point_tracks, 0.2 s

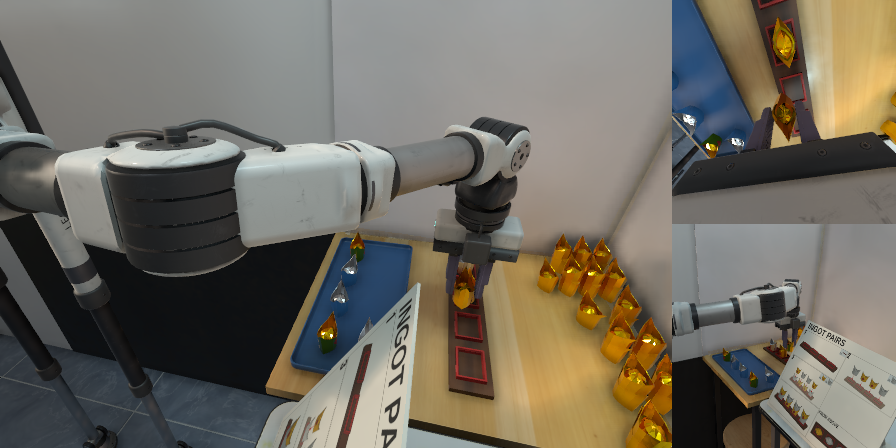R 198 96 574, 2 85 53, 96 13 -24, 31. Base. Camera 1233, -2 -85 -53
0: (477.8, 219.1, 0.510)
1: (446.3, 282.7, 0.580)
2: (480.8, 288.2, 0.568)
base: (0.000, 0.000, 0.000)

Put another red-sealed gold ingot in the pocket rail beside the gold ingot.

0: (490.6, 220.8, 0.507)
1: (458.0, 284.6, 0.577)
2: (492.7, 289.7, 0.565)
